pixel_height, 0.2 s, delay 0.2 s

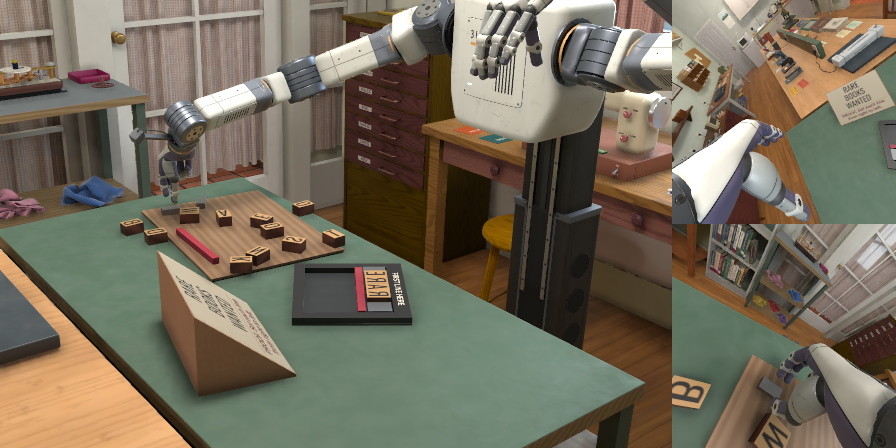R -371 686 1887, 0 100 0, -40 0 92, 29, tips 15 25 124, 24 69 125, 6 68 125, -10 40 66, -21 39 60. L 244 244 1220, 0 100 0, 80 0 60, 96, tips 15 12 123, 21 -106 124, 4 -106 125, -13 -107 122, -28 -104 102. Base. Camera 744, 0 37 93, 100 -1 0

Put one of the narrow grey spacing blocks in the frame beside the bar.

R169192058500505500500t500500500i500500501m500500500l500500500 L508062500 B500500500
